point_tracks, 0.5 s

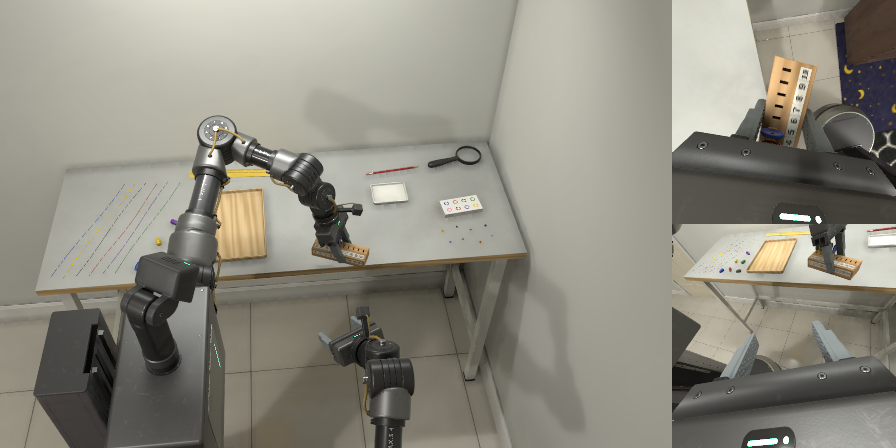R 7 243 1570, -42 -18 89, 86 -38 33, 76. L 23 73 1863, 34 71 61, -31 70 -65, 49. Camera 1519, -1 -68 -74
0: (361.8, 346.5, 1.464)
1: (319.9, 337.9, 1.555)
2: (355.7, 319.9, 1.586)
10: (327.8, 218.3, 1.790)
11: (339.4, 259.2, 1.841)
12: (347.0, 240.8, 1.886)

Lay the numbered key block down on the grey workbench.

0: (361.9, 346.5, 1.464)
1: (320.0, 337.9, 1.555)
2: (355.8, 319.9, 1.586)
10: (328.0, 201.2, 1.843)
11: (343.4, 237.2, 1.905)
12: (343.9, 221.4, 1.945)
